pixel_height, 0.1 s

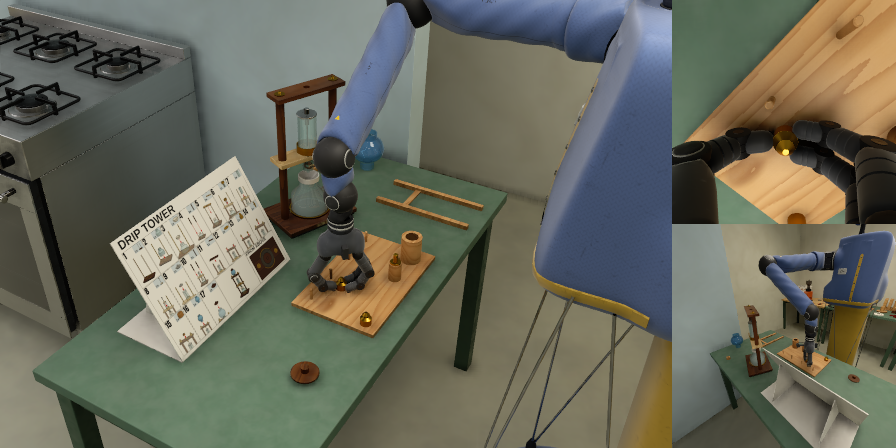R 13 1122 1350, 1 100 0, 97 -1 22, 18, tips 0 -22 158, 15 18 160, -15 17 160. Base. Camera 1136, 0 57 82, 100 0 0

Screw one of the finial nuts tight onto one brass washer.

R340281031500499500485t500504498i500496499m500497499
